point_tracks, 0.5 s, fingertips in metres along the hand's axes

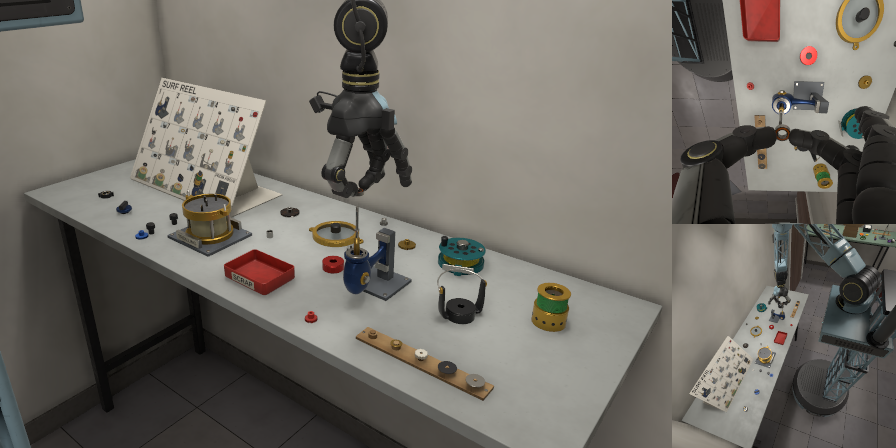R 39 -59 1017, 0 90 44, 65 -33 68, 14, tips 0 -21 158, 30 100 174, 0 16 160, -30 100 174. Base. Camera 619, 0 -90 -44
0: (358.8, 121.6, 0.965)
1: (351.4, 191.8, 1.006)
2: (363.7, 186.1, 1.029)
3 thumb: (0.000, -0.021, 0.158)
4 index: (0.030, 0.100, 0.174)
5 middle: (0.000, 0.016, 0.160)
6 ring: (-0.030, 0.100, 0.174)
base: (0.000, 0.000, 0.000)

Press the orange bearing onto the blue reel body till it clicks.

0: (358.2, 141.5, 0.976)
1: (353.4, 208.8, 1.022)
2: (360.6, 205.3, 1.036)
3 thumb: (0.000, -0.019, 0.157)
4 index: (0.030, 0.101, 0.173)
5 middle: (0.000, 0.011, 0.158)
6 ring: (-0.030, 0.101, 0.173)
